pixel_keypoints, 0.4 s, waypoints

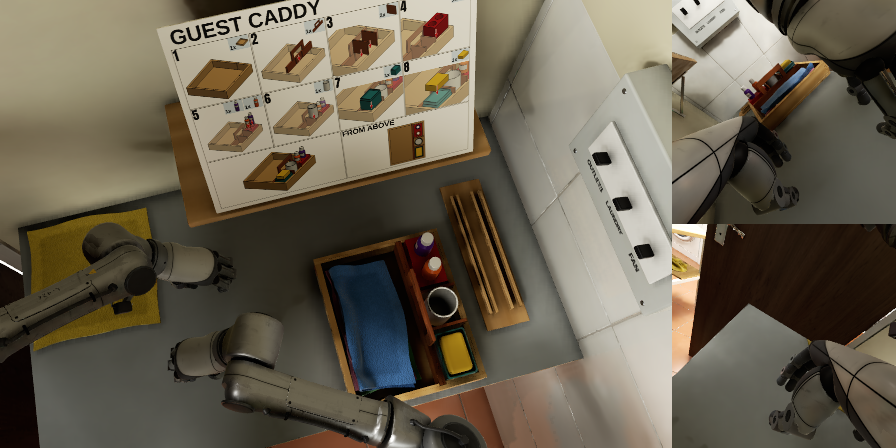R -237 270 1129, -4 35 94, -100 4 -5, 36, tips 14 25 134, 25 77 135, 6 77 135, -11 78 131. L -247 115 1183, 2 31 95, -100 6 0, 37, tips 14 -24 134, 25 -77 136, 7 -77 135, -11 -78 131. Base. Camera 2083, 1 -34 -94

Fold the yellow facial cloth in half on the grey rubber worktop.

R329635535359654531327653532t500500500i500500500m500500500r500501500 L336506533337530531369532530t500501500i500500500m500500500r500500500 B500500500
